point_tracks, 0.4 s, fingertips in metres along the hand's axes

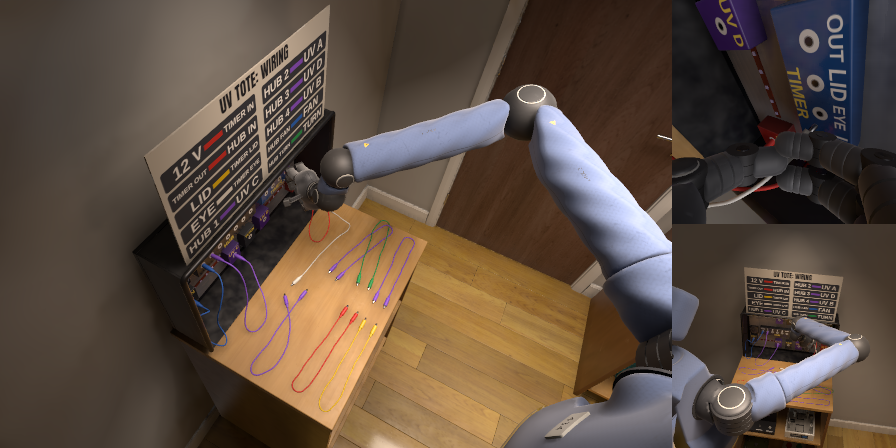R -119 -114 1284, -39 -18 90, -29 -91 -30, 0, tips 0 -8 160, 15 2 159, -15 5 160. Base. Camera 1132, 7 -61 -79
0: (308.3, 188.7, 1.176)
1: (295.9, 187.5, 1.287)
2: (293.7, 181.2, 1.281)
3 thumb: (0.000, -0.008, 0.160)
4 index: (0.015, 0.002, 0.159)
5 middle: (-0.015, 0.005, 0.160)
base: (0.000, 0.000, 0.000)

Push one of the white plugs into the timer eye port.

0: (306.9, 188.4, 1.182)
1: (294.8, 187.2, 1.294)
2: (292.4, 181.0, 1.288)
3 thumb: (0.000, 0.002, 0.152)
4 index: (0.015, -0.004, 0.155)
5 middle: (-0.015, -0.004, 0.155)
base: (0.000, 0.000, -0.001)
